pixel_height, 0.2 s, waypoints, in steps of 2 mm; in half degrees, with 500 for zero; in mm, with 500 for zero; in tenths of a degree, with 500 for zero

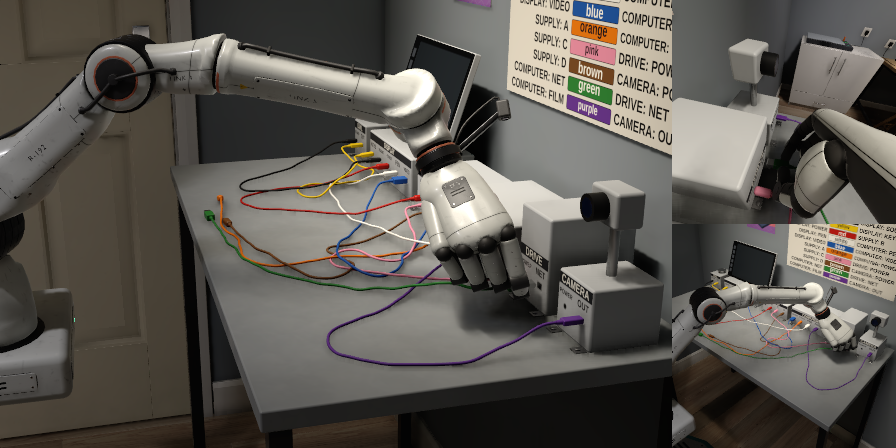R 240 491 1213, 39 91 14, 11 10 -99, 1, tips 22 51 154, 27 82 157, 9 65 88, -15 62 78, -32 60 71. Base. Camera 1327, 0 31 95, 100 1 0

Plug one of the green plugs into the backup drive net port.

R514290417500500500499t502509496i501490494m500500500r500500499l501501501 B500500500
